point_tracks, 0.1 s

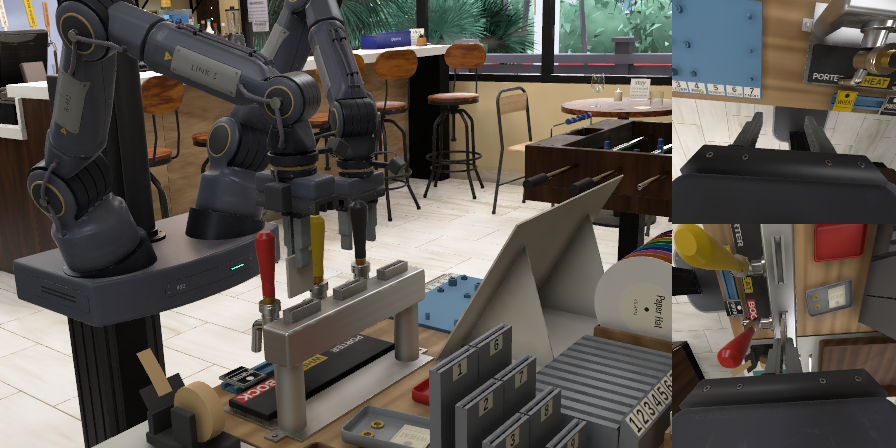R -53 48 1142, 4 96 26, 78 14 -62, 4. L 42 27 1502, 4 97 25, -64 22 -74, 60. Base. Camera 579, -4 -97 -25
0: (293.1, 173.3, 1.111)
1: (291.2, 255.3, 1.150)
2: (303.8, 258.0, 1.135)
10: (355.3, 174.2, 1.472)
11: (344.1, 242.8, 1.473)
12: (370.6, 232.8, 1.532)
base: (0.000, 0.000, 0.000)

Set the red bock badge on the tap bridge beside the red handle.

0: (293.3, 181.7, 1.114)
1: (292.3, 263.5, 1.151)
2: (302.9, 265.9, 1.139)
